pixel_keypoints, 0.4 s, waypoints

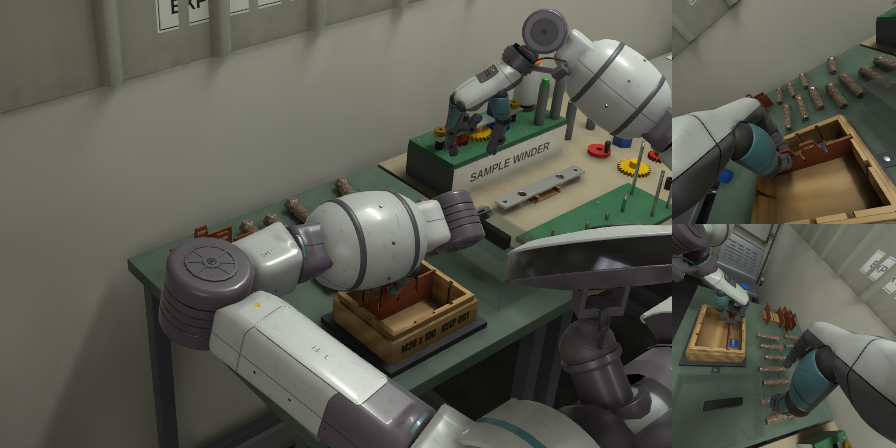R 260 -148 1840, -4 83 55, -99 5 -15, 34, tips 22 21 153, 22 95 155, 8 55 93. L 95 108 1729, -8 78 62, 75 46 -48, 0, tips 21 -48 153, 24 -70 155, 9 -56 78. Base. Camera 1126, 3 -84 -55

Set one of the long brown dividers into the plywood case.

R642297500647382500623384500t500500500i500500500m500500499 L540465489539550488527539491t501510500i499492500m500500506 B500500500
